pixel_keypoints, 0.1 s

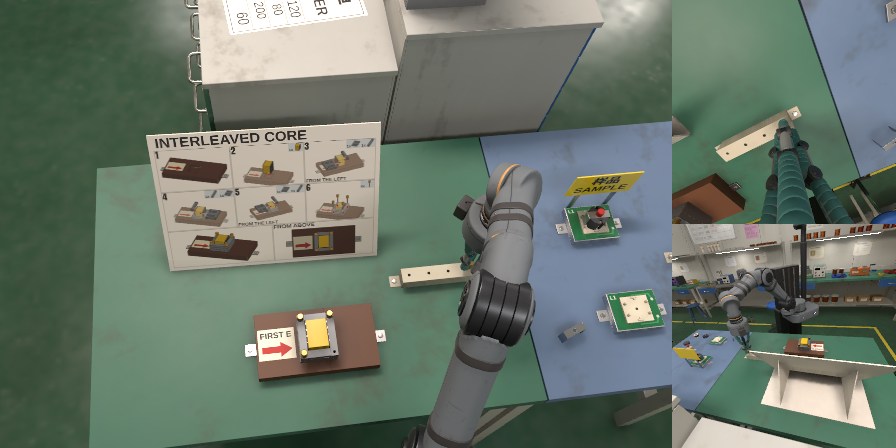R 268 77 1352, -6 45 89, 92 -32 22, 10. Base. Camera 2088, 5 -45 -89

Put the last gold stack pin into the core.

R650513487630554489640550488
